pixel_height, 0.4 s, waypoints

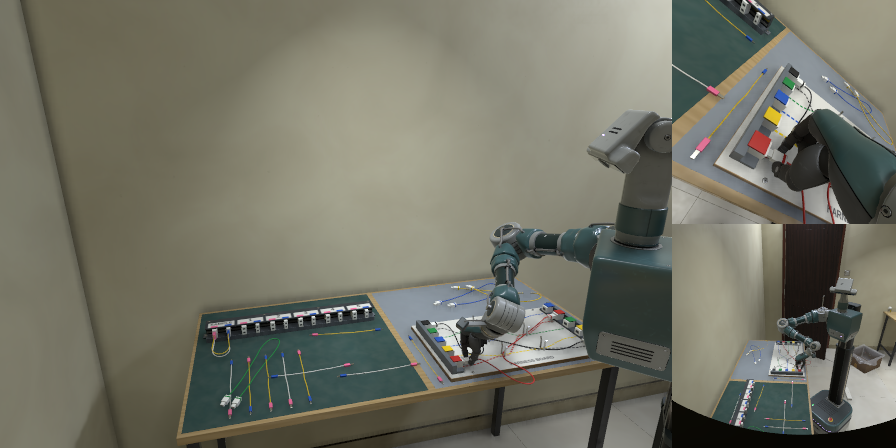R 355 708 1005, -3 100 1, -21 -2 98, 2, tips 15 35 124, 16 59 125, 7 45 63, -11 43 56, -22 41 51. Base. Camera 745, -1 29 96, 100 2 0

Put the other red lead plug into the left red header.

R467358038500504501498t504517494i502482494m500500500r501499500l501499501 B500500500
